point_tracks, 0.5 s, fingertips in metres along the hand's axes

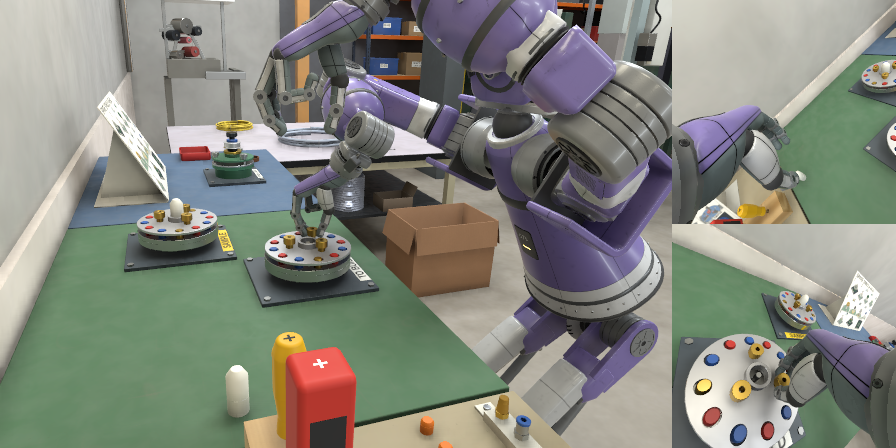R -47 12 996, -2 94 34, -93 -15 34, 13, tips 14 32 124, 24 61 125, 6 60 125, -10 40 60. L -37 -122 607, -2 94 34, 99 -2 10, 44, tips 15 -17 124, 24 -77 126, 6 -76 125, -10 -40 66. Base. Camera 436, 2 -94 -34
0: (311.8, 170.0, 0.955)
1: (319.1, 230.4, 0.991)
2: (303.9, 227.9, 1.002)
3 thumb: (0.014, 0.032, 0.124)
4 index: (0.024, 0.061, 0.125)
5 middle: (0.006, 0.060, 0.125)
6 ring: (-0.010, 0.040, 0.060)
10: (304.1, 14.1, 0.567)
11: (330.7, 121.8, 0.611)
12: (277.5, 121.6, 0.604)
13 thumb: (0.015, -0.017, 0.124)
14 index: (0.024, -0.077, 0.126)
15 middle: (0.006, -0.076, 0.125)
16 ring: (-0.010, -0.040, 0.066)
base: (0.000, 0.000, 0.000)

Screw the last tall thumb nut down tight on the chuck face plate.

0: (311.4, 169.8, 0.955)
1: (314.8, 230.3, 0.989)
2: (307.5, 227.7, 1.002)
3 thumb: (0.019, 0.061, 0.112)
4 index: (0.021, 0.047, 0.119)
5 middle: (0.006, 0.048, 0.119)
6 ring: (-0.010, 0.042, 0.057)
10: (303.9, 14.2, 0.567)
11: (330.6, 121.8, 0.611)
12: (277.2, 121.6, 0.604)
